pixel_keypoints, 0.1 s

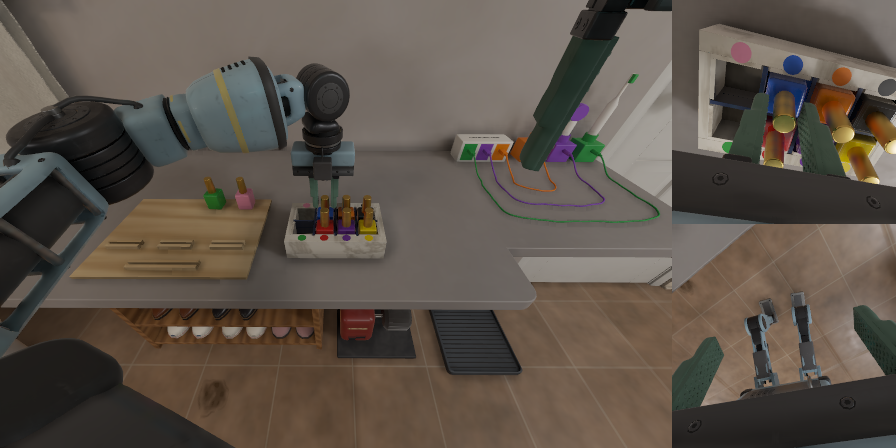R 195 -37 157, 0 74 67, 93 24 -27, 110. L -23 -49 530, 0 74 67, 100 0 0, 27. Base. Camera 406, 0 -74 -67

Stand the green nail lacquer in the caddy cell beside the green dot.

R940062497 L485368471499453476476453476 B500500500
